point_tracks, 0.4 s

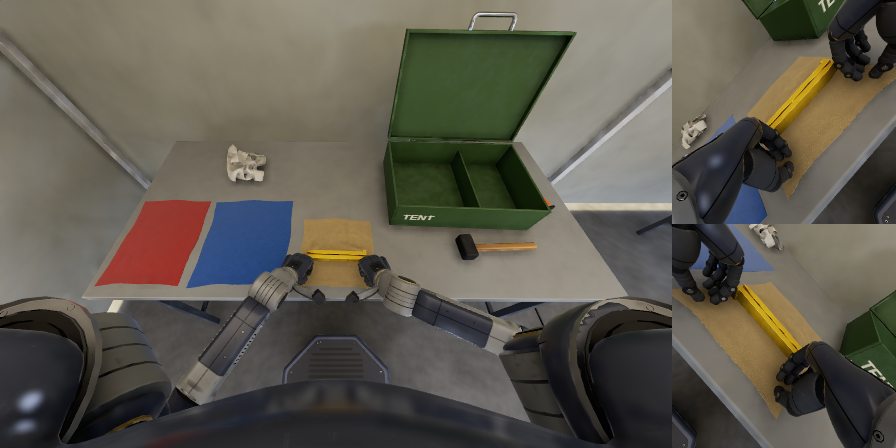R 95 171 712, -1 52 85, -27 -82 50, 7, tips 16 38 122, 21 60 124, 4 62 125, -13 58 122, -28 61 109. L -96 166 715, 0 53 85, -29 82 -50, 7, tips 16 -39 122, 21 -60 124, 4 -62 125, -13 -59 122, -28 -61 109. Base. Head 0 57. Camera 704, 0 -54 -84
0: (370.1, 262.5, 0.610)
1: (366.3, 280.8, 0.705)
2: (363.3, 272.6, 0.719)
3: (0.016, 0.038, 0.122)
4: (0.021, 0.060, 0.124)
5: (0.004, 0.062, 0.125)
6: (-0.013, 0.058, 0.122)
7: (-0.028, 0.061, 0.109)
10: (299.6, 260.7, 0.613)
11: (303.3, 279.1, 0.708)
12: (306.3, 271.2, 0.721)
13: (0.016, -0.039, 0.122)
14: (0.021, -0.060, 0.124)
15: (0.004, -0.062, 0.125)
16: (-0.013, -0.059, 0.122)
17: (-0.028, -0.061, 0.109)
base: (0.000, 0.000, 0.000)
head: (0.000, 0.996)

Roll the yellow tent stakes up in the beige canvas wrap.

0: (370.1, 262.5, 0.610)
1: (365.8, 279.6, 0.707)
2: (363.7, 273.7, 0.717)
3: (0.015, 0.036, 0.125)
4: (0.021, 0.060, 0.126)
5: (0.004, 0.059, 0.125)
6: (-0.013, 0.054, 0.122)
7: (-0.027, 0.057, 0.109)
10: (299.6, 260.7, 0.613)
11: (303.7, 278.0, 0.710)
12: (305.9, 272.2, 0.720)
13: (0.015, -0.039, 0.124)
14: (0.021, -0.059, 0.125)
15: (0.004, -0.058, 0.125)
16: (-0.013, -0.052, 0.122)
17: (-0.028, -0.055, 0.109)
head: (0.003, 0.994)
